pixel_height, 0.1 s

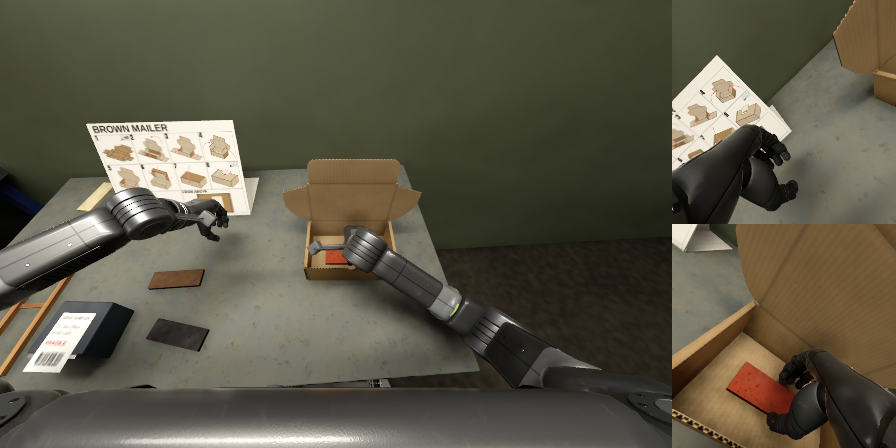R 42 581 327, 0 100 0, 0 0 100, 49, tips 15 15 125, 21 78 126, 4 79 125, -13 79 122, -27 76 109. L -315 499 347, 0 100 -1, -9 -1 -100, 29, tips 15 -25 124, 21 -69 126, 4 -69 125, -12 -69 122, -27 -72 110. Base. Head 0 52. Camera 617, 0 80 59, 100 0 0

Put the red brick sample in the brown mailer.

R350243088500500500510t500493500i500507500m500507500r500507500l500510500 L202232122500521500501t500501500i500500499m500500500r500500500l500500500 E499500
